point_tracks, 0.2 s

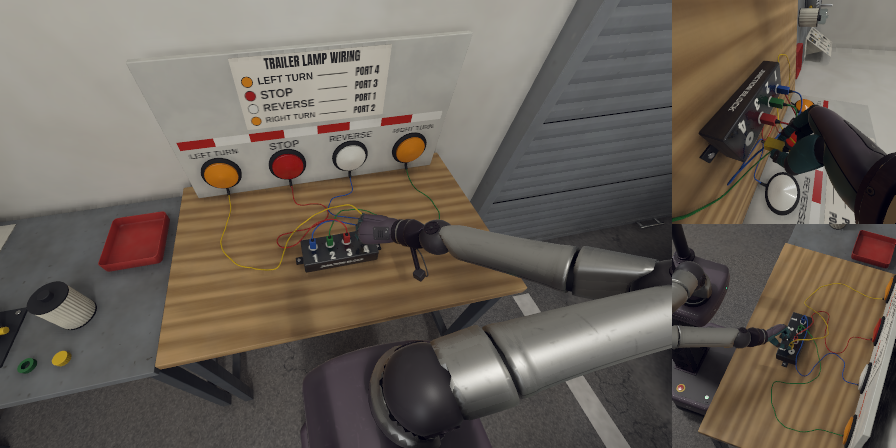R 82 10 821, -13 -23 96, -99 13 -10, 4, tips 20 33 124, 19 60 125, 6 45 63, -10 43 56, -22 42 51. Base. Camera 760, 0 -62 -79
0: (375.3, 238.5, 0.705)
1: (368.3, 225.8, 0.822)
2: (359.9, 227.0, 0.820)
3: (0.020, 0.033, 0.124)
4: (0.019, 0.060, 0.125)
5: (0.006, 0.045, 0.063)
6: (-0.010, 0.043, 0.056)
7: (-0.022, 0.042, 0.051)
base: (0.000, 0.000, 0.000)

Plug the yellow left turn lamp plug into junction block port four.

0: (375.2, 241.2, 0.716)
1: (367.6, 228.5, 0.833)
2: (360.8, 229.4, 0.831)
3: (0.023, 0.058, 0.114)
4: (0.020, 0.035, 0.114)
6: (-0.010, 0.043, 0.055)
7: (-0.022, 0.042, 0.050)
